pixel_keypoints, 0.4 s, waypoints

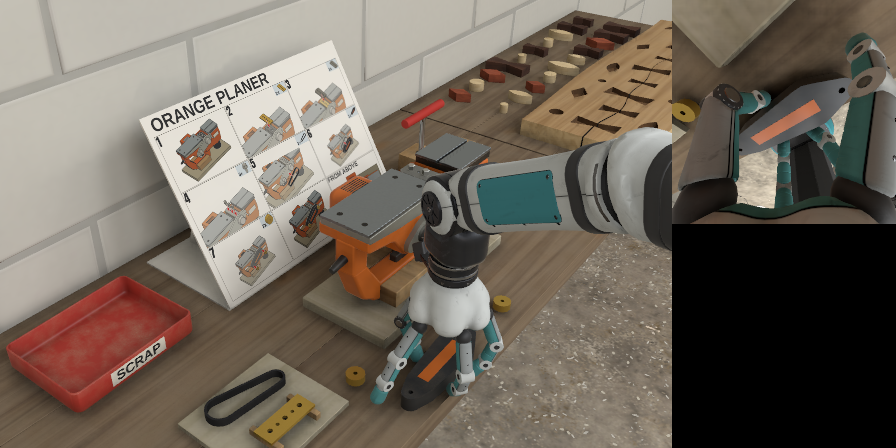R 140 185 966, 0 84 54, 78 34 -52, 60, tips 0 -39 147, 96 -31 141, 22 31 147, -22 29 146, -99 -32 140. Base. Camera 698, 0 -84 -54

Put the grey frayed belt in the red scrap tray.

R613590493581680493630717495t500501500i516494488m499499500r499501500l488496490 B500500500
